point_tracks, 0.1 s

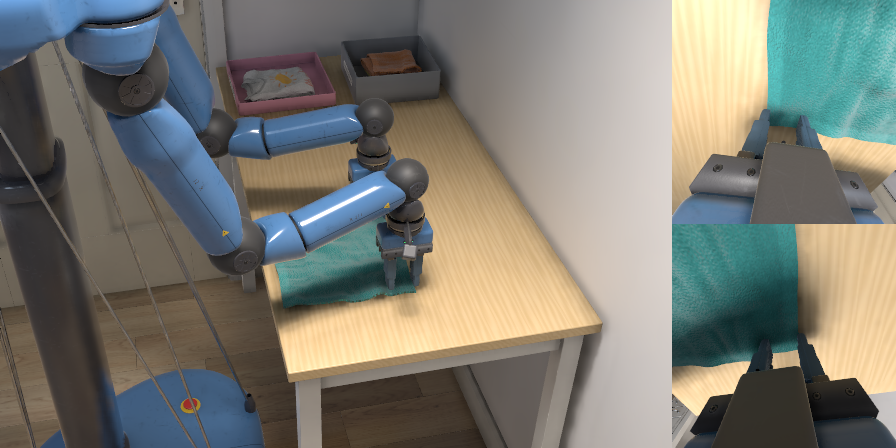R 125 103 1650, 1 80 59, 98 -13 16, 38. L 76 -26 1824, 1 80 60, -98 13 -16, 40. Base. Camera 1093, 0 -80 -60
0: (403.8, 226.6, 1.579)
1: (386.6, 279.9, 1.645)
2: (416.1, 275.6, 1.655)
10: (372.6, 161.9, 1.753)
11: (357.6, 212.3, 1.819)
12: (385.4, 208.7, 1.829)
base: (0.000, 0.000, 0.000)

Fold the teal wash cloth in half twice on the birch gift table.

0: (403.2, 231.5, 1.585)
1: (385.9, 284.3, 1.652)
2: (415.3, 280.0, 1.662)
10: (371.8, 166.5, 1.759)
11: (357.0, 216.7, 1.826)
12: (384.7, 213.0, 1.836)
